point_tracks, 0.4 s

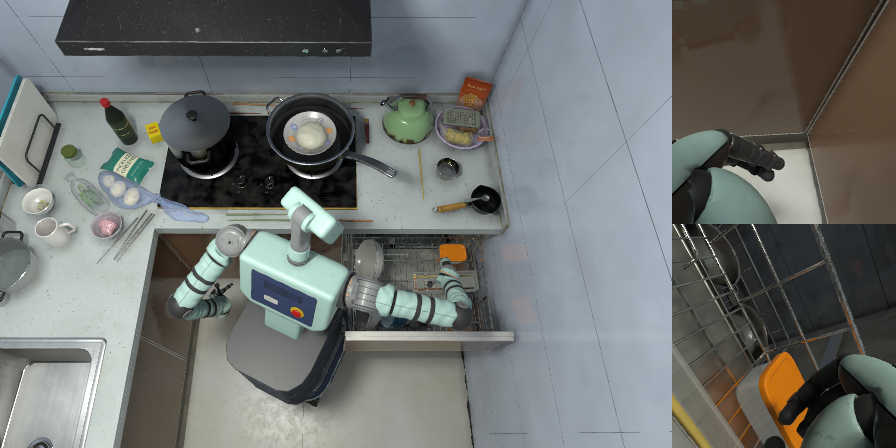R 471 195 1921, 32 41 85, -1 -90 44, 5, tips 14 27 91, 15 52 92, 6 36 62. L -507 288 2021, 27 -41 87, 84 -35 -42, 81, tips 13 10 103, 18 -89 104, 3 -89 105. Base. Camera 2390, 0 -42 -91
0: (442.5, 259.1, 1.819)
1: (446.1, 271.7, 1.915)
2: (445.4, 266.1, 1.926)
3: (0.014, 0.027, 0.091)
4: (0.015, 0.052, 0.092)
5: (0.006, 0.036, 0.062)
10: (208.1, 302.5, 1.917)
11: (230.1, 284.0, 2.000)
12: (213.6, 290.5, 2.042)
13: (0.013, 0.010, 0.103)
14: (0.018, -0.089, 0.104)
15: (0.003, -0.089, 0.105)
base: (0.000, 0.000, 0.000)

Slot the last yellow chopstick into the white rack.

0: (443.9, 257.8, 1.799)
1: (447.5, 270.5, 1.895)
2: (446.8, 264.9, 1.906)
3: (0.015, 0.027, 0.091)
4: (0.015, 0.051, 0.092)
5: (0.005, 0.036, 0.062)
10: (208.1, 302.4, 1.917)
11: (230.1, 284.0, 2.000)
12: (213.6, 290.4, 2.042)
